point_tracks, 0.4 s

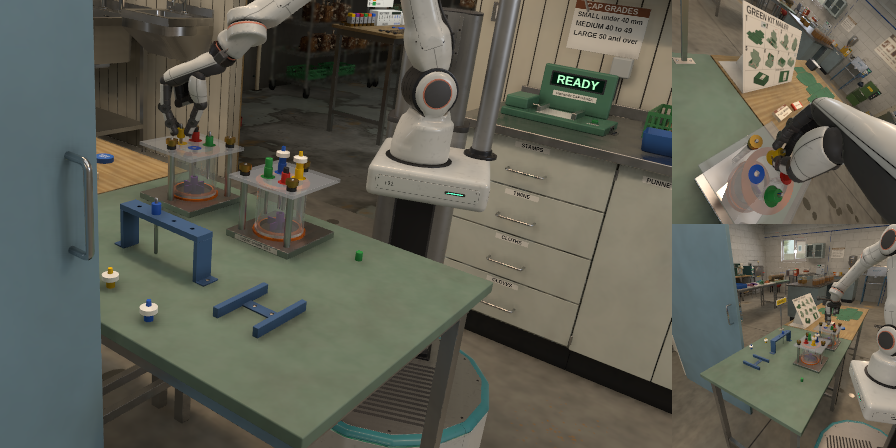R -371 -232 1618, -14 90 40, -97 -21 14, 7, tips 21 50 177, 35 79 178, 8 78 178, -14 61 79, -31 60 72. Base. Camera 611, 11 -92 -37
0: (183.4, 76.9, 1.570)
1: (186.0, 127.5, 1.616)
2: (175.4, 125.3, 1.620)
3: (0.021, 0.050, 0.177)
4: (0.035, 0.079, 0.178)
5: (0.008, 0.078, 0.178)
6: (-0.014, 0.061, 0.079)
7: (-0.031, 0.060, 0.072)
base: (0.000, 0.000, 0.000)

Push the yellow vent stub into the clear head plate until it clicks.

0: (183.0, 84.1, 1.576)
1: (184.3, 134.0, 1.622)
2: (176.5, 132.4, 1.625)
3: (0.028, 0.087, 0.162)
4: (0.028, 0.056, 0.169)
5: (0.008, 0.064, 0.171)
6: (-0.014, 0.061, 0.080)
7: (-0.030, 0.059, 0.073)
